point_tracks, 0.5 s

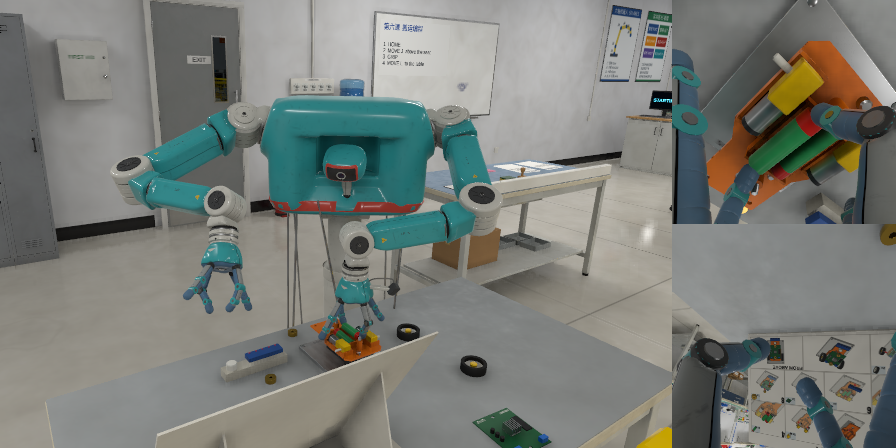R -230 164 990, 1 95 -31, 90 -15 -42, 32, tips 0 -23 123, 96 0 109, 0 23 123, -92 0 112. L 39 237 1149, -2 95 31, 55 27 -79, 59, tips 0 35 122, 82 0 119, 0 -37 123, -84 0 118. Base. Camera 1498, 2 -95 -30
0: (222.2, 247.1, 1.027)
1: (208.2, 306.7, 1.001)
2: (229.4, 304.7, 0.979)
3: (0.000, -0.023, 0.123)
4: (0.096, 0.000, 0.109)
5: (0.000, 0.023, 0.123)
6: (-0.092, 0.000, 0.112)
10: (353.9, 278.3, 1.112)
11: (362.4, 333.8, 1.118)
12: (342.5, 319.1, 1.180)
13: (0.000, 0.035, 0.122)
14: (0.082, 0.000, 0.119)
15: (0.000, -0.037, 0.123)
16: (-0.084, 0.000, 0.118)
base: (0.000, 0.000, 0.000)

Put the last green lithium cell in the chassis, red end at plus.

0: (225.2, 270.1, 1.029)
1: (215.0, 324.8, 1.053)
2: (238.7, 326.8, 1.043)
3: (0.000, -0.024, 0.123)
4: (0.096, 0.000, 0.108)
6: (-0.095, 0.000, 0.109)
10: (356.8, 270.8, 1.109)
11: (367.1, 328.6, 1.105)
12: (342.1, 311.6, 1.180)
13: (0.000, 0.045, 0.124)
14: (0.091, 0.000, 0.113)
15: (0.000, -0.045, 0.123)
16: (-0.089, 0.000, 0.114)
